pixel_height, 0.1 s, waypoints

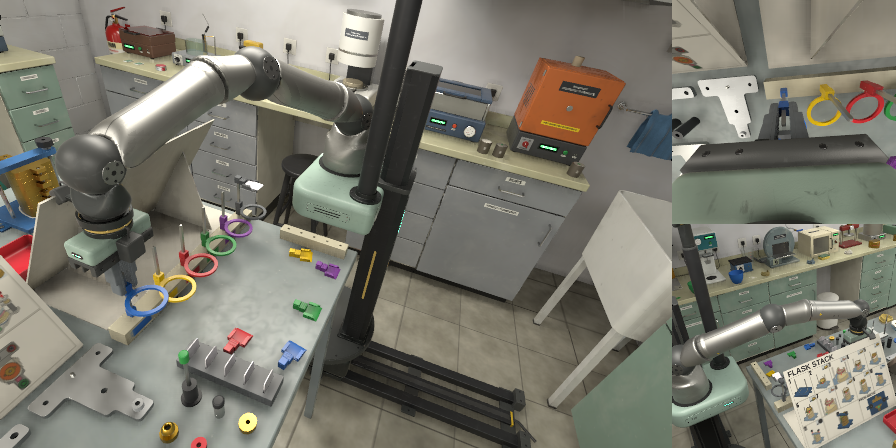R -292 474 418, -2 100 0, 32 1 95, 13. Base. Camera 591, 8 58 81, 99 -14 0

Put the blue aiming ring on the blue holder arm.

R127298078500500500487 B500500500
